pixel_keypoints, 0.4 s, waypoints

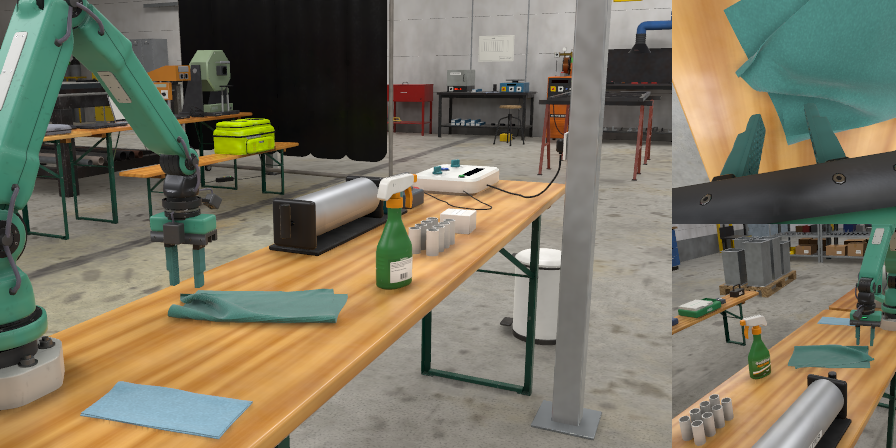R -274 102 1296, 1 98 22, 95 5 -30, 40. Camera 435, -1 -98 -22

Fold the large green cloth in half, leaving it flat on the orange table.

R348523500342616499362620501
